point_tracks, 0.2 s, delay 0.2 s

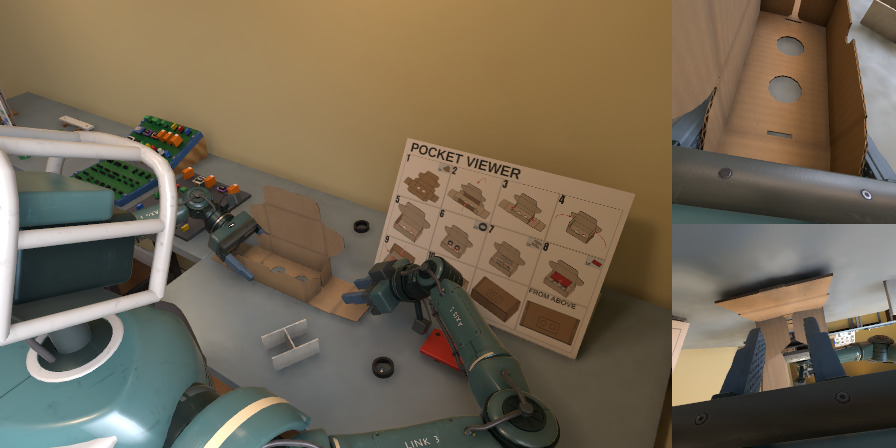R 38 134 998, -66 20 73, -56 52 -65, 36. L -162 85 1129, 75 65 -14, -57 52 -64, 93. Base. Camera 744, -7 -80 -60
0: (399.2, 283.6, 0.911)
1: (361.2, 281.7, 1.017)
2: (346.3, 298.8, 0.980)
10: (224.6, 226.4, 1.145)
11: (245.9, 275.7, 1.092)
12: (279.0, 247.1, 1.165)
base: (0.000, 0.000, 0.000)

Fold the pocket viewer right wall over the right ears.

0: (424.1, 297.2, 0.892)
1: (383.6, 295.8, 0.998)
2: (369.3, 313.7, 0.962)
10: (223.1, 227.7, 1.152)
11: (245.6, 273.9, 1.093)
12: (277.8, 245.9, 1.163)
